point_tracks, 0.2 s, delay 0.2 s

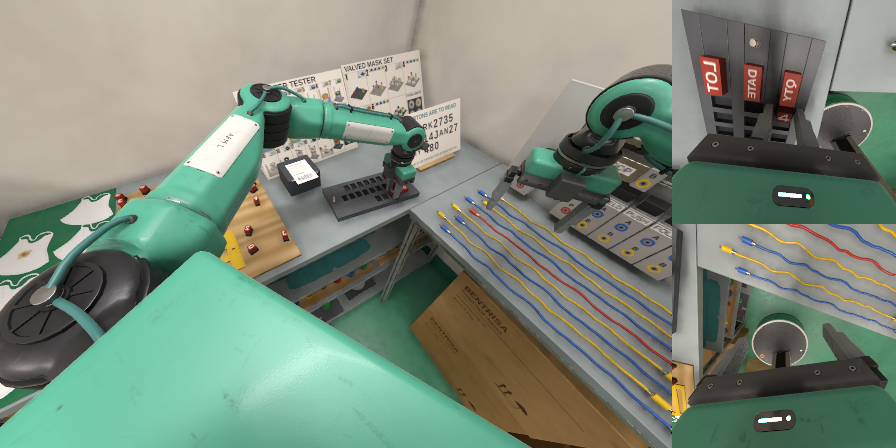R 373 -20 441, 0 63 78, 87 38 -31, 110. L 194 -112 766, 0 63 77, 38 72 -59, 32. Base. Head 29 51. Camera 563, 0 -63 -78
0: (575.0, 161.7, 0.348)
1: (488.5, 201.4, 0.461)
2: (563.5, 225.7, 0.421)
10: (399.6, 160.3, 0.673)
11: (395.8, 195.0, 0.751)
12: (387.8, 185.5, 0.781)
base: (0.000, 0.000, 0.000)
head: (0.515, 0.888)

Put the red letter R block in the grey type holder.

0: (575.1, 161.7, 0.347)
1: (488.6, 201.4, 0.461)
2: (563.7, 225.8, 0.420)
10: (398.9, 154.9, 0.656)
11: (395.0, 191.0, 0.734)
12: (387.1, 181.3, 0.764)
